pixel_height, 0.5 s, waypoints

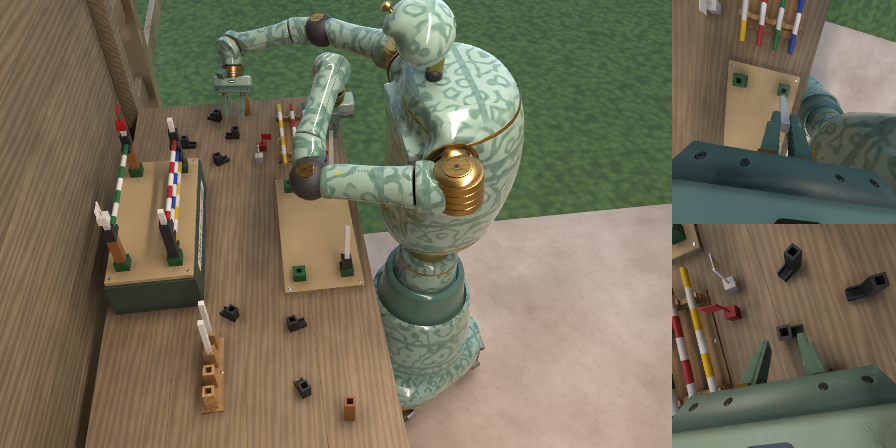R -317 1120 1482, 0 87 -50, -100 0 -1, 37. L -13 974 1211, -1 99 11, 99 0 13, 11. Base. Camera 1188, 0 74 67, 100 0 0

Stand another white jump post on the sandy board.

R234115067 L329136192500500500495 B500500500
